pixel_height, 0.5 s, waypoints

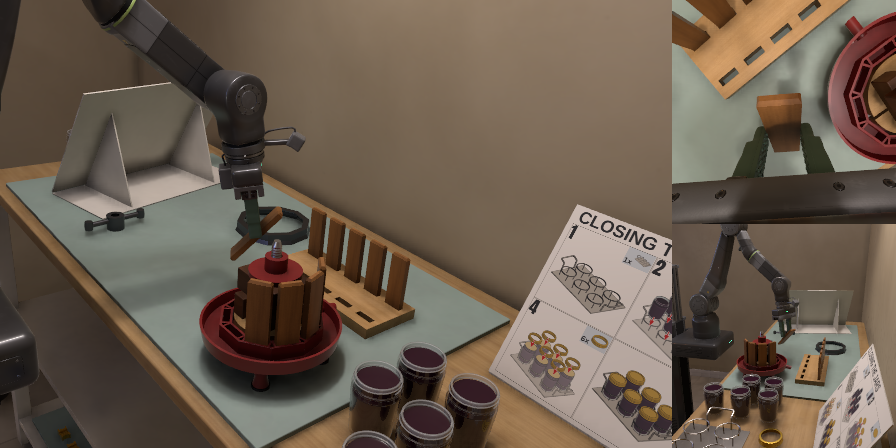R -94 451 979, 17 99 2, 15 0 -99, 33. Base. Camera 600, 4 40 91, 99 -10 0

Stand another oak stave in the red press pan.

R252227160494569461490 B500500500
